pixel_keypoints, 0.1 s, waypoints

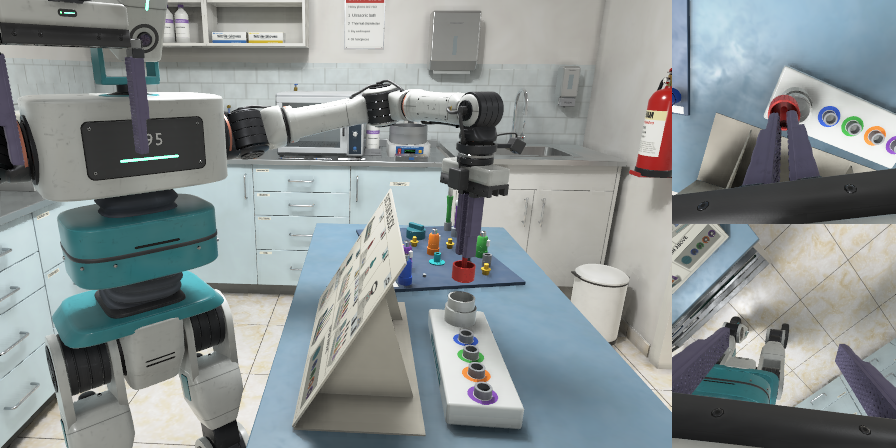R -311 -93 592, -1 95 30, -78 18 -59, 128. L 246 48 914, -1 95 31, 44 28 -85, 9. Base. Camera 495, 1 -95 -30

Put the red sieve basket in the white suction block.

R233231499 L634448489632543492625538485 B500500500
